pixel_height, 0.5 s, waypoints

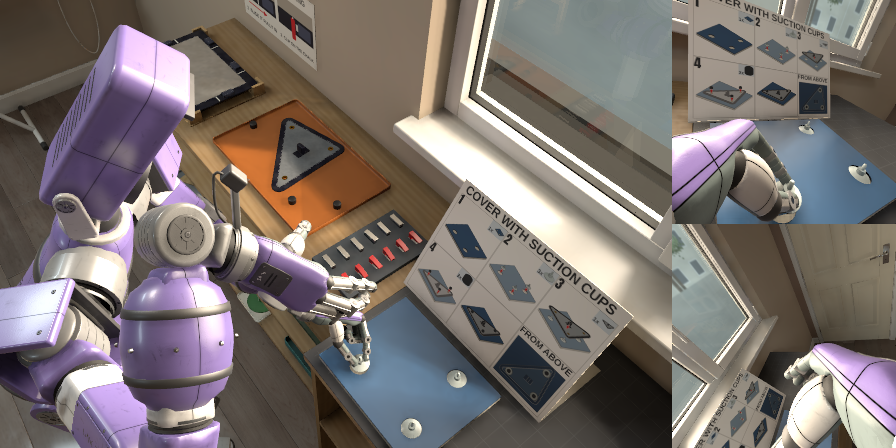R -10 627 461, 45 59 67, 68 25 -69, 96, tips 15 -12 123, 21 106 124, 4 106 125, -13 107 122. L 33 1147 587, 32 68 -66, -90 1 -44, 3, tips 15 -34 125, 16 -58 126, 7 -45 63, -10 -43 56. Base. Camera 1195, -1 77 64, 100 1 0

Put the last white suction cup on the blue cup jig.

R334258568500500500500 L358357038499500500497t501491498i500509497m500500501r500500500 B500500500
